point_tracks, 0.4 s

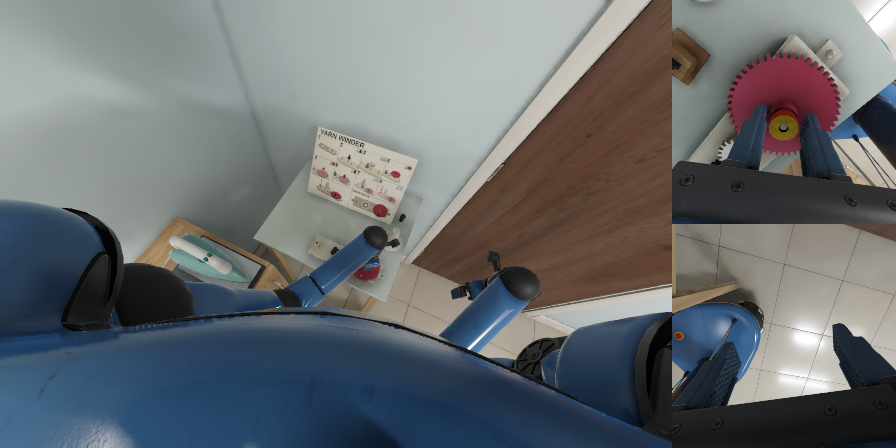R 424 220 714, 8 40 91, 100 -2 -8, 94. L 114 147 870, 0 47 88, 10 88 -47, 36. Base. Head 9 62. Camera 905, 0 -47 -88
0: (492.0, 288.4, 0.604)
1: (451.9, 293.5, 0.718)
2: (490.1, 293.7, 0.709)
10: (369.2, 250.1, 0.764)
11: (366.2, 268.8, 0.857)
12: (363.8, 254.8, 0.883)
base: (0.000, 0.000, 0.000)
head: (0.162, 1.084)

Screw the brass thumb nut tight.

0: (492.0, 288.4, 0.604)
1: (452.0, 293.5, 0.718)
2: (490.1, 293.7, 0.709)
10: (369.3, 250.2, 0.764)
11: (364.7, 265.9, 0.862)
12: (365.3, 257.7, 0.878)
head: (0.160, 1.084)
